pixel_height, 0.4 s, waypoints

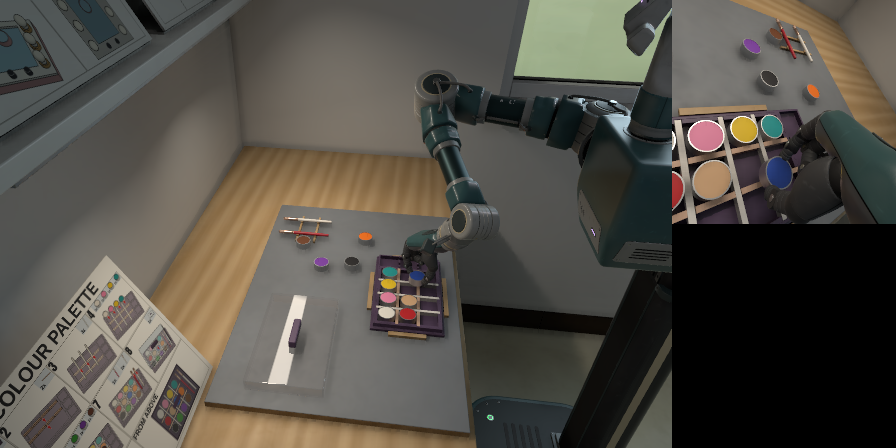R 191 738 861, -1 100 0, -61 0 79, 17, tips 16 25 124, 16 70 125, 6 44 68, -10 41 61, -21 40 54. Base. Camera 798, 1 57 82, 100 -1 0

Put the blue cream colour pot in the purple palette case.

R409276066500500500485t501514496i502485496m500500496r500501496l500501497 B500500500
